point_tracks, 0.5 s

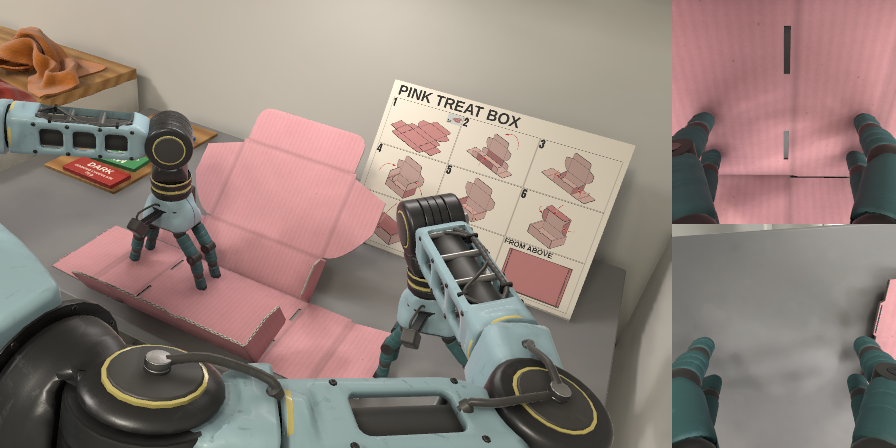R 130 196 812, 9 89 45, -90 -13 42, 112, tips 19 -66 131, 19 66 131, -19 66 131, -19 -66 131. L -263 62 996, -11 83 55, -89 -33 31, 112, tips 19 66 131, 19 -66 131, -19 -66 131, -19 66 131. Base. Camera 633, 11 -83 -54
0: (431.1, 295.3, 0.758)
1: (482.2, 382.2, 0.784)
2: (386.5, 359.5, 0.840)
3: (0.019, -0.066, 0.131)
4: (0.019, 0.066, 0.131)
5: (-0.019, 0.066, 0.131)
6: (-0.019, -0.066, 0.131)
10: (171.2, 198.5, 0.931)
11: (141.8, 247.6, 1.017)
12: (207.1, 275.5, 0.976)
13: (0.019, 0.066, 0.131)
14: (0.019, -0.066, 0.131)
15: (-0.019, -0.066, 0.131)
16: (-0.019, 0.066, 0.131)
base: (0.000, 0.000, 0.000)

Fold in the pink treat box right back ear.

0: (420.7, 308.2, 0.775)
1: (471.1, 392.8, 0.801)
2: (378.0, 369.9, 0.857)
5: (-0.019, 0.067, 0.131)
10: (171.7, 204.8, 0.936)
11: (144.6, 254.3, 1.020)
12: (204.2, 280.2, 0.981)
13: (0.019, 0.062, 0.133)
14: (0.019, -0.061, 0.133)
15: (-0.019, -0.065, 0.132)
16: (-0.019, 0.060, 0.133)
